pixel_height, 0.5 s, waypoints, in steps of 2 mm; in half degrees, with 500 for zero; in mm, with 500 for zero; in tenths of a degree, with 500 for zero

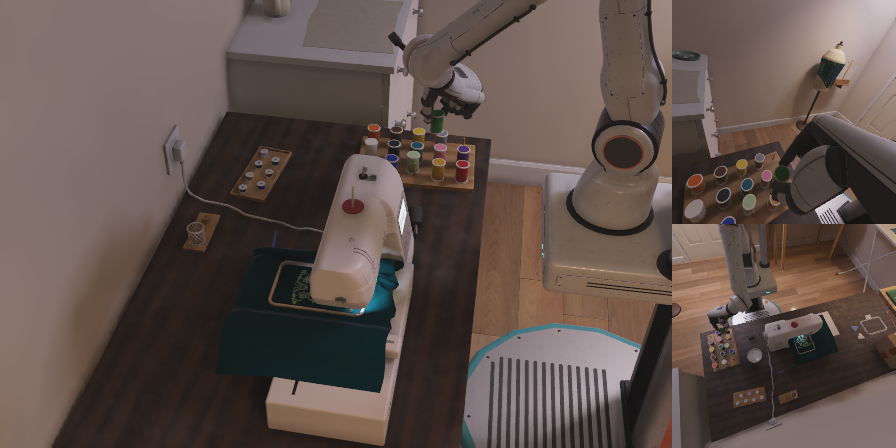R 225 1123 1686, -19 94 28, 82 -1 58, 12, tips 21 44 176, 22 91 178, 9 64 89, -14 61 80, -31 59 72. Base. Camera 2060, 0 65 76, 100 0 0

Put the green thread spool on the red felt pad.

R402114511498433501488t501512497i502487497m500500500r500500500l501500500 B500500500
